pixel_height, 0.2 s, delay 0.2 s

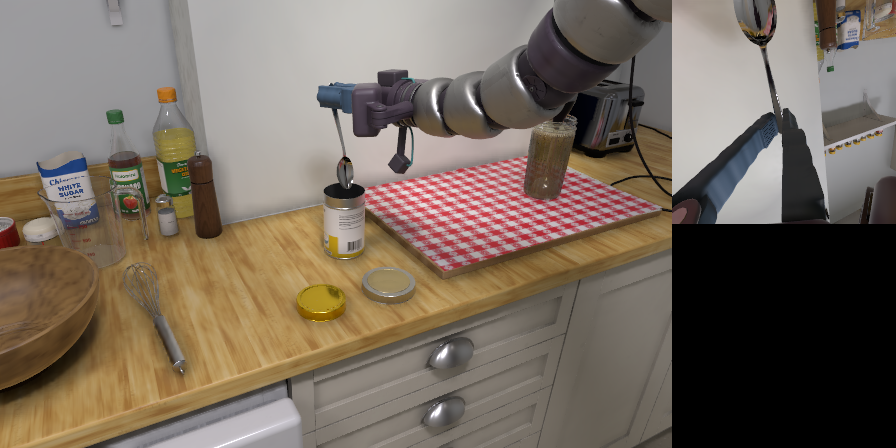R -17 199 869, -67 9 73, -74 0 -68, 11. Camera 493, -1 46 89, 100 1 0

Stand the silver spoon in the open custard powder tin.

R328134225500500500489
